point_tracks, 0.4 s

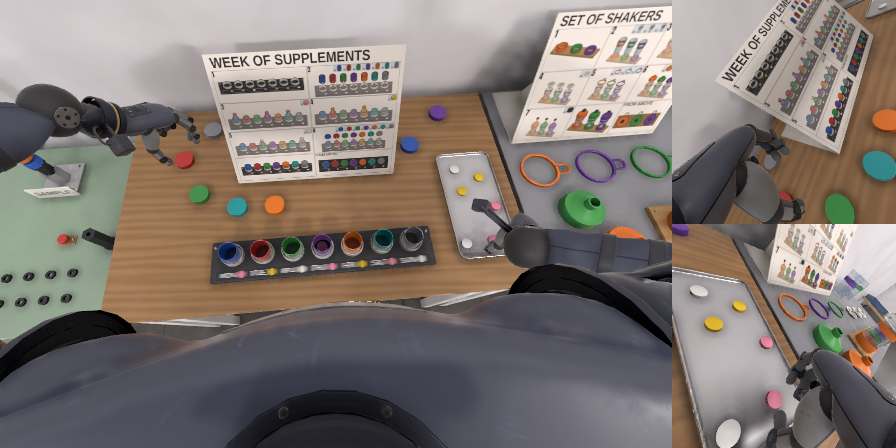R 390 36 680, 0 36 93, 76 -60 24, 22, tips 16 21 107, 17 72 108, 6 43 74, -10 40 66, -21 39 59. L -345 -167 625, 0 36 93, -57 77 -30, 58, tips 15 -10 124, 24 -83 126, 6 -83 125, -10 -40 66, -21 -39 60. Base. Head -6 69. Camera 674, 0 -36 -93
0: (528.6, 219.0, 0.568)
1: (491.2, 243.2, 0.675)
2: (502.0, 232.5, 0.685)
3: (0.016, 0.021, 0.107)
4: (0.017, 0.072, 0.108)
5: (0.006, 0.043, 0.074)
6: (-0.010, 0.040, 0.066)
7: (-0.021, 0.039, 0.059)
10: (145.2, 107.0, 0.513)
11: (166.2, 159.8, 0.613)
12: (191.9, 135.6, 0.636)
13: (0.015, -0.010, 0.124)
14: (0.024, -0.083, 0.126)
15: (0.006, -0.083, 0.125)
16: (-0.010, -0.040, 0.066)
17: (-0.021, -0.039, 0.060)
base: (0.000, 0.000, 0.000)
head: (-0.099, 1.200)

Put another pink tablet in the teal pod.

0: (520.1, 223.5, 0.593)
1: (486.5, 245.1, 0.701)
2: (494.9, 236.8, 0.709)
3: (0.017, 0.026, 0.106)
4: (0.018, 0.065, 0.108)
6: (-0.010, 0.041, 0.065)
10: (145.4, 107.2, 0.513)
11: (166.3, 159.9, 0.613)
12: (192.0, 135.7, 0.636)
17: (-0.021, -0.040, 0.059)
head: (-0.098, 1.199)
